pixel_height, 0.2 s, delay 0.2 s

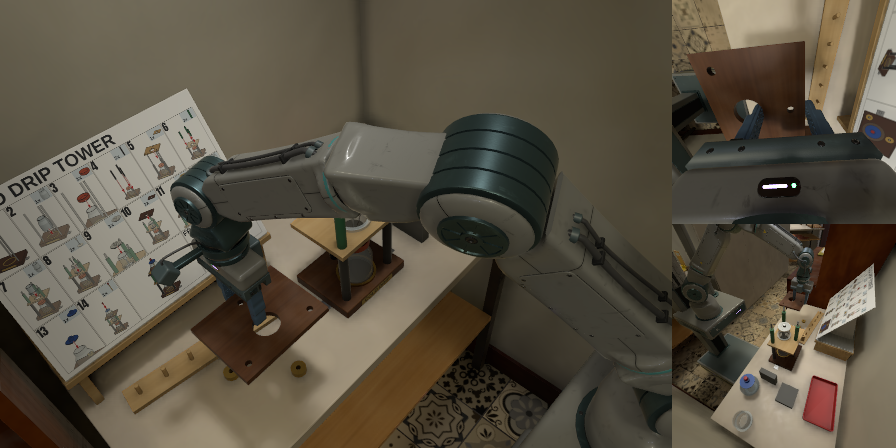R -184 646 489, 1 100 -1, -73 1 69, 58. Camera 844, -5 70 71, 100 7 0

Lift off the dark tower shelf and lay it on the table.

R230367110500500500490
